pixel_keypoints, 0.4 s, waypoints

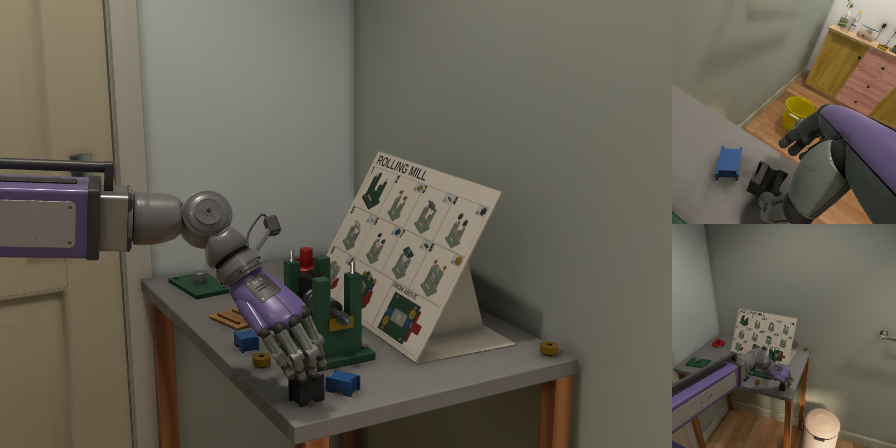R -46 181 1259, 28 86 43, 59 20 -78, 55, tips 15 13 122, 21 83 123, 4 82 123, -13 82 120, -28 84 106. Base. Camera 555, -1 -97 -25

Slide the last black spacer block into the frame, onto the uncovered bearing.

R440590501451684502483710500t500500500i500500500m500500500r500500500l500500500 B500500500
